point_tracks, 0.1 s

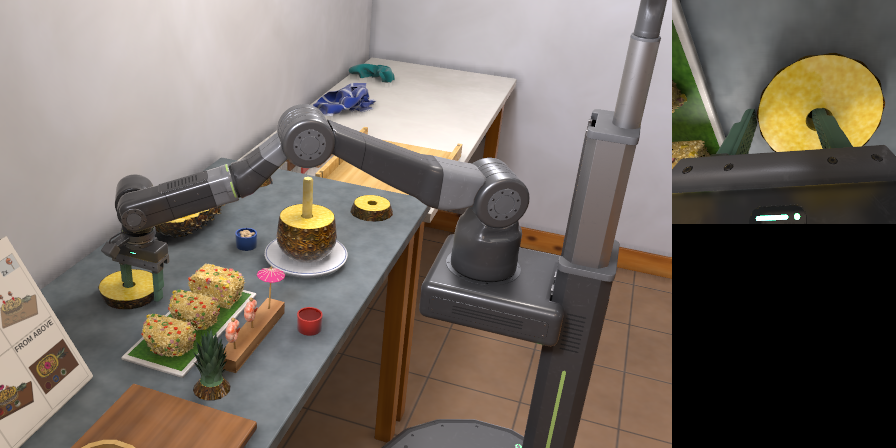R -412 143 1694, -4 88 47, -93 -20 30, 63. Base. Camera 1807, 4 -88 -47
0: (138.1, 241.0, 1.638)
1: (159.3, 294.2, 1.681)
2: (126.1, 285.6, 1.706)
base: (0.000, 0.000, 0.000)

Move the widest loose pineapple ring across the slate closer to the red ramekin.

0: (138.4, 243.3, 1.640)
1: (159.5, 296.4, 1.684)
2: (126.3, 287.7, 1.709)
